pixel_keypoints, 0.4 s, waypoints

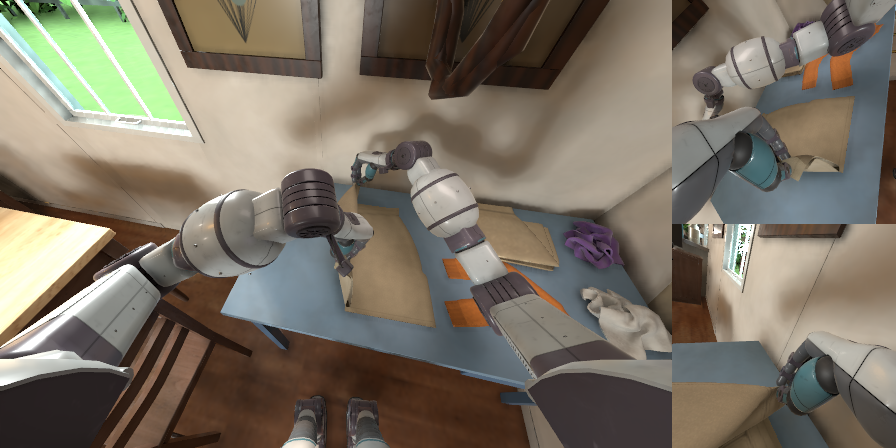R 88 -167 867, -28 54 79, -51 -78 35, 0, tips 23 52 151, 30 71 154, 6 67 153. L 16 78 552, -22 61 77, -77 37 -52, 0, tips 22 -52 151, 29 -72 154, 6 -72 153. Base. Head 0 52. Camera 1542, 0 -61 -79

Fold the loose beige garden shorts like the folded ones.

R544405507530442505527436505t502521491i499484494m500496498 L544518518522560515527554515t503479491i500517493m501507497 B500500500 E501500
